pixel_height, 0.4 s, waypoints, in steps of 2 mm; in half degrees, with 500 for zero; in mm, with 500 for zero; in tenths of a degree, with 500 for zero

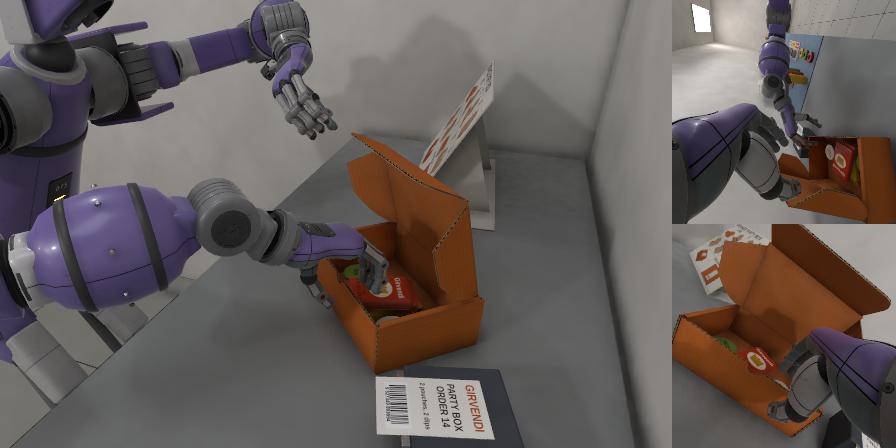R 16 396 555, 28 95 14, 85 -31 42, 44, tips 15 17 124, 21 76 125, 4 77 125, -13 77 122. L -22 234 767, 62 69 -37, 40 13 91, 50, tips 15 -15 124, 21 -79 125, 4 -79 125, -13 -80 122. Base. Camera 1336, 0 47 88, 100 0 0

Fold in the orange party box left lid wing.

R349302455500501500501t500499500i500500500m500500500r500500500 L332121540516544476499t500500500i500500500m500500500r500500500 B500500500
